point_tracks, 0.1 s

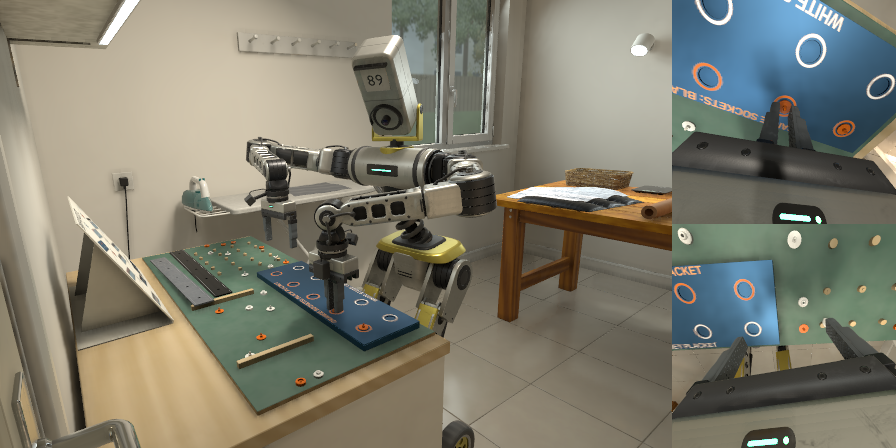R -165 48 1227, 4 97 25, -70 -15 70, 110. L -2 182 921, 4 97 25, 70 15 -70, 14. Base. Camera 1245, -4 -97 -25
0: (276.7, 199.5, 1.197)
1: (293.3, 243.0, 1.182)
2: (266.9, 235.1, 1.272)
10: (331.7, 253.4, 0.891)
11: (339.2, 306.4, 0.909)
12: (328.7, 302.1, 0.933)
base: (0.000, 0.000, 0.000)

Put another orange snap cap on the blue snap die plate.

0: (276.8, 199.5, 1.197)
1: (293.3, 243.0, 1.182)
2: (266.9, 235.1, 1.272)
10: (332.0, 248.2, 0.889)
11: (339.1, 301.7, 0.906)
12: (328.6, 297.4, 0.930)
